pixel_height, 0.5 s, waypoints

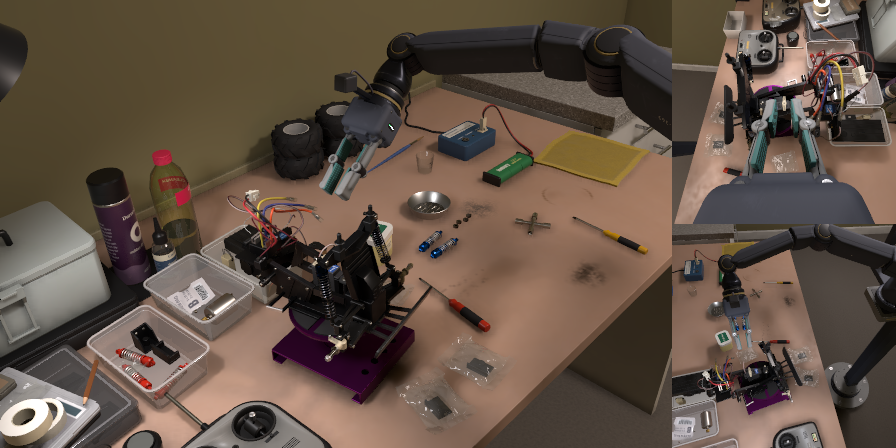R -29 473 818, -51 63 -59, -76 0 65, 18. Camera 738, -4 55 83, 100 7 0

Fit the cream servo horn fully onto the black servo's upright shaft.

R349162290498500502551
